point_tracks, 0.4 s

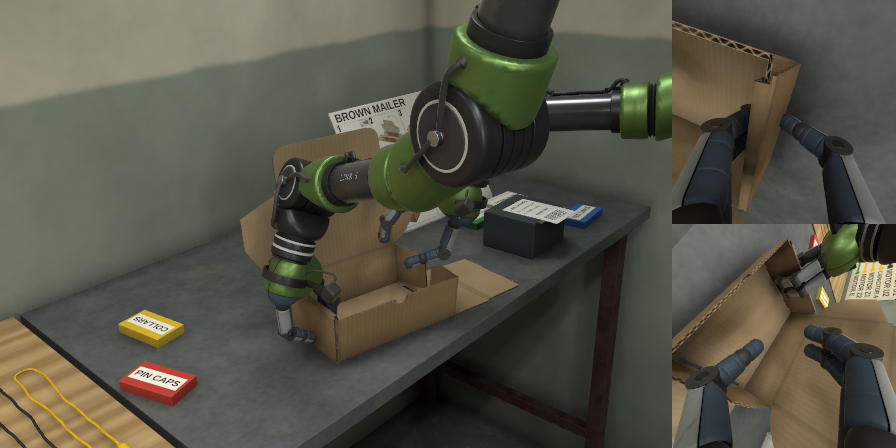R 100 35 1098, -74 65 14, -66 -70 -25, 44, tips 0 -31 145, 12 30 146, -12 30 146. L -36 166 1058, 21 80 57, -69 53 -49, 4, tips 0 3 143, 12 -16 145, -12 -21 144. Base. Camera 575, -5 -93 -38
0: (457.8, 194.9, 1.081)
1: (411.9, 259.5, 1.106)
2: (385.5, 231.0, 1.090)
3: (0.000, -0.031, 0.145)
4: (0.012, 0.030, 0.146)
5: (-0.012, 0.030, 0.146)
10: (291.1, 273.1, 0.991)
11: (305.3, 338.2, 1.052)
12: (316.6, 328.4, 1.064)
13: (0.000, 0.003, 0.143)
14: (0.012, -0.016, 0.145)
15: (-0.012, -0.021, 0.144)
base: (0.000, 0.000, 0.000)

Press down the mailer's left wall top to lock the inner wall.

0: (453.5, 215.3, 1.035)
1: (396.7, 277.6, 1.036)
2: (374.1, 241.7, 1.055)
5: (-0.012, 0.029, 0.146)
10: (291.1, 273.6, 0.991)
11: (306.3, 337.9, 1.054)
12: (315.8, 329.6, 1.064)
13: (0.000, -0.013, 0.135)
14: (0.012, 0.005, 0.136)
15: (-0.012, -0.010, 0.141)
